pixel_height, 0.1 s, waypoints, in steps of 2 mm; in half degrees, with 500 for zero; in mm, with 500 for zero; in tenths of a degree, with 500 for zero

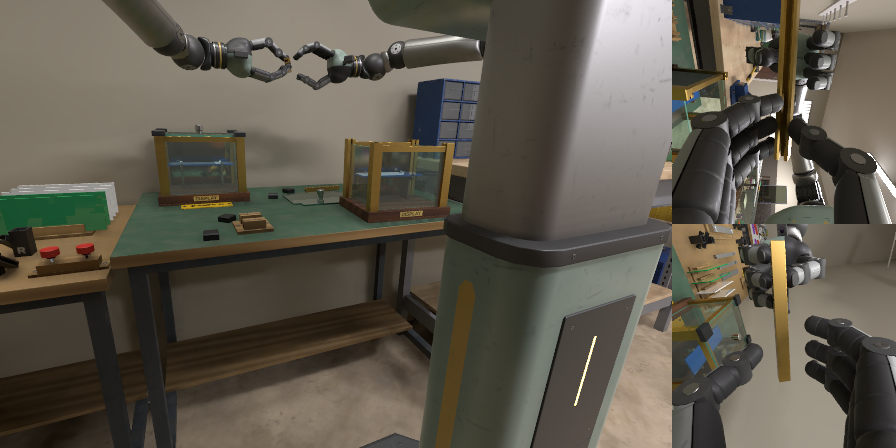R -104 -152 1046, -94 7 -33, -7 -100 0, 37, tips 0 -28 144, 23 27 146, 0 27 146, -23 26 146. L -146 -148 972, 91 0 42, 0 -100 1, 7, tips 0 12 144, 23 -10 146, 0 -13 147, -23 -11 146. Base. Camera 1027, 1 29 96, 100 -3 0

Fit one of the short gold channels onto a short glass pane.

R300065589500503497501t500500500i500500500m500500500r500500500 L282062587500500501493t500477488i500511495m500520490r500512494 B500500500
